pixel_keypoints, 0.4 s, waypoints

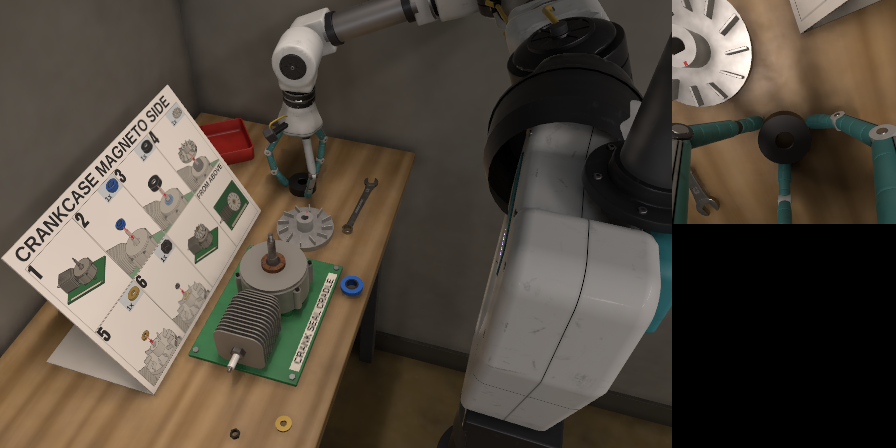R -70 -84 1211, -1 70 71, -36 -67 65, 55, tips 0 -33 199, 30 17 199, -30 18 199. Base. Camera 815, 0 -70 -71

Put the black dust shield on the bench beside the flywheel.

R464369500473457498459420502t500494501i504502500m497502500 B500500500
